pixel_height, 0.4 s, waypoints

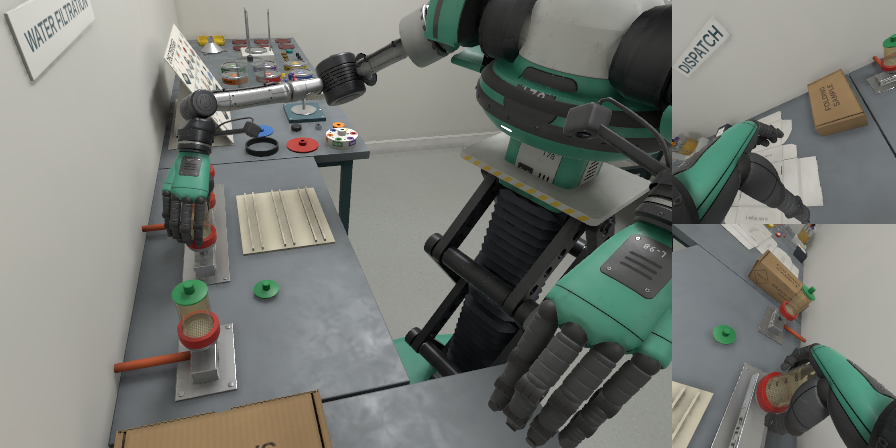R -241 485 630, -9 100 -3, 4 -3 -100, 65, tips 15 7 124, 21 87 125, 4 87 126, -12 86 121, -27 87 109. L 190 298 207, 0 100 -1, 82 1 57, 96, tips 15 12 123, 21 -106 124, 4 -106 125, -13 -107 122, -28 -104 102. Camera 585, 2 60 80, 100 -3 0

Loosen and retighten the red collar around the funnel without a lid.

R197209137500515500494t500502500i500498500m500497499r500498500l500499500 L550366287
